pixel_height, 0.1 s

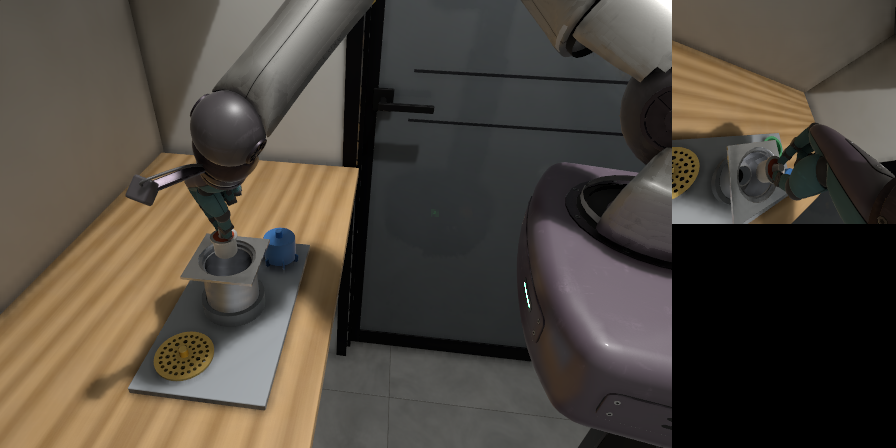R -163 392 528, 13 98 12, -63 -2 78, 2, tips 15 35 124, 16 59 125, 6 44 68, -10 41 61, -21 41 54. Camera 568, 1 59 81, 100 -2 0

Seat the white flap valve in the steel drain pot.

R221226176500500500499t501506499i501495499m500500501r500500500l500500500
